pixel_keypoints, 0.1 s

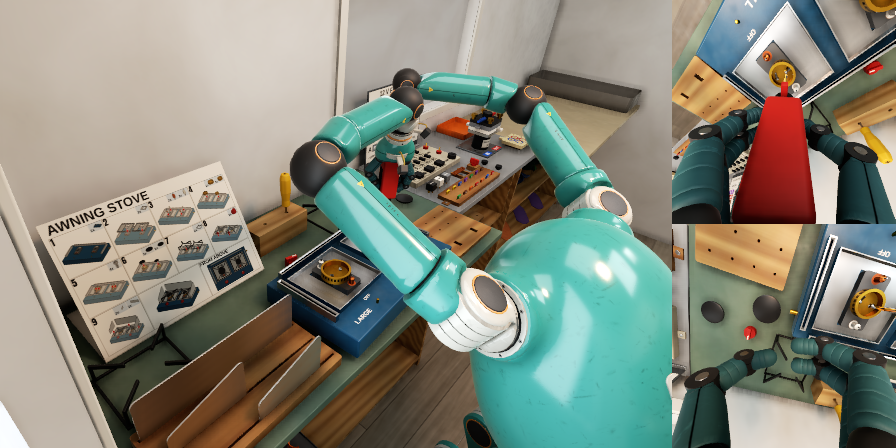R 165 -163 1238, -6 83 56, -36 50 -79, 13, tips 0 -16 130, 12 15 130, -12 14 131. L 125 -99 1079, -8 63 77, -99 3 -12, 35, tips 0 24 144, 12 -28 146, -12 -28 146. Base. Camera 752, 5 -83 -55

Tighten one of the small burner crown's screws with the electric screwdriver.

R563353500558408502556417497t500501500i500500500m500500500 L556388500540444501555444499t500465483i500531488m500530489 B500500500
